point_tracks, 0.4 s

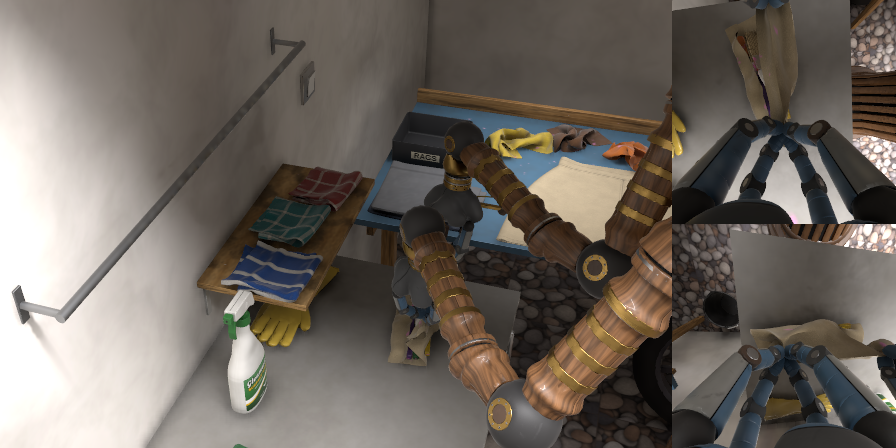R 245 73 1868, -7 87 49, -85 20 -48, 3, tips 0 -11 180, 12 0 180, -1 12 180, -10 -1 178. L 185 182 1723, 10 62 78, 93 -34 15, 0, tips 0 10 178, 13 0 178, 2 -6 176, -9 0 178. Base. Camera 2206, -1 -81 -59
0: (451.9, 208.7, 1.809)
1: (448.3, 254.4, 1.873)
2: (440.4, 256.6, 1.862)
3: (0.000, -0.011, 0.180)
4: (0.012, 0.000, 0.180)
5: (-0.001, 0.012, 0.180)
6: (-0.010, -0.001, 0.178)
10: (423.4, 277.9, 1.629)
11: (428.9, 309.3, 1.724)
12: (420.1, 312.7, 1.721)
13: (0.000, 0.010, 0.178)
14: (0.013, 0.000, 0.178)
15: (0.002, -0.006, 0.176)
16: (-0.009, 0.000, 0.178)
base: (0.000, 0.000, 0.000)

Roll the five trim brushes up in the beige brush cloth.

0: (466.7, 211.4, 1.801)
1: (462.5, 257.5, 1.865)
2: (455.5, 259.5, 1.855)
3: (0.000, 0.016, 0.161)
4: (-0.026, 0.000, 0.152)
5: (0.000, -0.024, 0.152)
6: (0.025, 0.000, 0.152)
10: (440.2, 280.8, 1.622)
11: (445.1, 312.3, 1.716)
12: (436.3, 315.7, 1.713)
13: (0.000, -0.014, 0.162)
14: (-0.020, 0.000, 0.153)
15: (0.000, 0.021, 0.154)
16: (0.024, 0.000, 0.153)
